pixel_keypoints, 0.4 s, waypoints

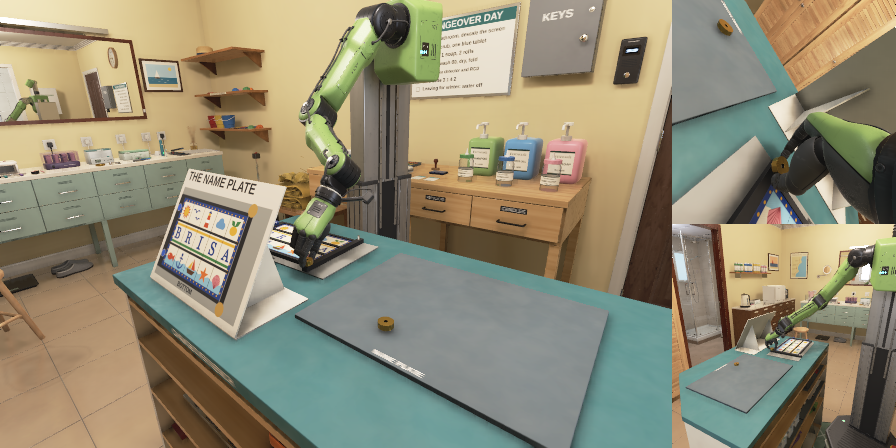R -66 81 814, -25 87 44, -44 30 -84, 13, tips 15 27 125, 15 67 125, 6 44 74, -10 40 65. Base. Camera 367, -3 -95 -32

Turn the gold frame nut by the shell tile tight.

R475483492473548490466552510t501513496i502488497m500500495r500500495
